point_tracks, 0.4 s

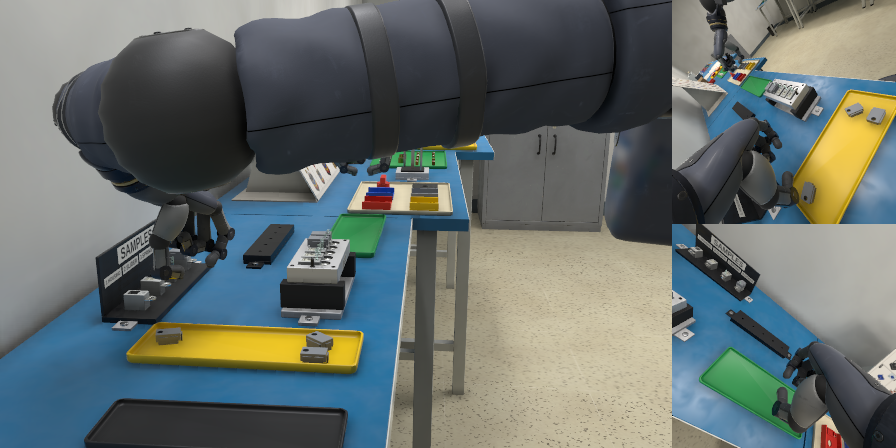R 45 -80 1167, 1 97 25, -99 -3 13, 6, tips 17 32 107, 18 62 108, 7 43 74, -10 40 66, -22 39 59. L -163 60 790, 1 97 24, -56 21 -80, 23, tips 16 -21 107, 17 -73 108, 7 -44 74, -10 -40 66, -21 -39 59. Base. Camera 331, -1 -97 -26
0: (361.6, 105.1, 1.137)
1: (369.0, 176.3, 1.166)
2: (353.9, 176.0, 1.169)
3: (0.017, 0.032, 0.107)
4: (0.018, 0.062, 0.108)
5: (0.007, 0.043, 0.074)
6: (-0.010, 0.040, 0.066)
7: (-0.022, 0.039, 0.059)
10: (186.6, 171.9, 0.760)
11: (180.0, 279.7, 0.773)
12: (206.8, 269.6, 0.807)
13: (0.016, -0.021, 0.107)
14: (0.017, -0.073, 0.108)
15: (0.007, -0.044, 0.074)
16: (-0.010, -0.040, 0.066)
17: (-0.021, -0.039, 0.059)
base: (0.000, 0.000, 0.000)

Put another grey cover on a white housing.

0: (361.7, 105.2, 1.137)
1: (369.1, 176.4, 1.166)
2: (354.1, 176.2, 1.169)
3: (0.018, 0.032, 0.107)
6: (-0.010, 0.041, 0.066)
7: (-0.021, 0.039, 0.059)
10: (162.1, 211.9, 0.746)
11: (150.2, 317.0, 0.770)
12: (189.2, 312.5, 0.782)
13: (0.017, -0.021, 0.106)
16: (-0.010, -0.041, 0.066)
